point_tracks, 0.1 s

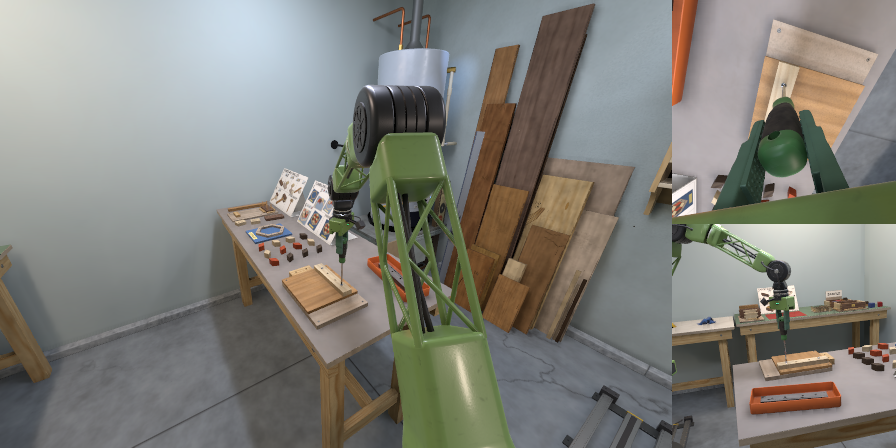R 22 100 985, 0 92 38, -45 34 -83, 32. Base. Camera 670, 0 -92 -38
0: (341.2, 220.1, 0.939)
1: (343.8, 247.2, 1.006)
2: (337.7, 253.3, 0.963)
base: (0.000, 0.000, 0.000)

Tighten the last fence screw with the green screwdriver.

0: (341.2, 220.5, 0.939)
1: (344.9, 248.7, 0.999)
2: (336.7, 252.6, 0.972)
